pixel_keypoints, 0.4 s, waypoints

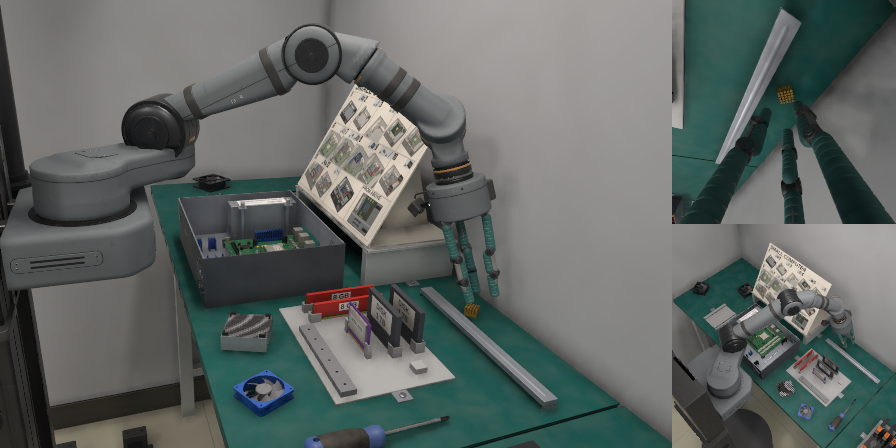R 250 114 971, 26 95 19, -2 -19 98, 36. Base. Camera 491, 5 -93 -35

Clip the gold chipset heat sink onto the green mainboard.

R624519519 B500500500
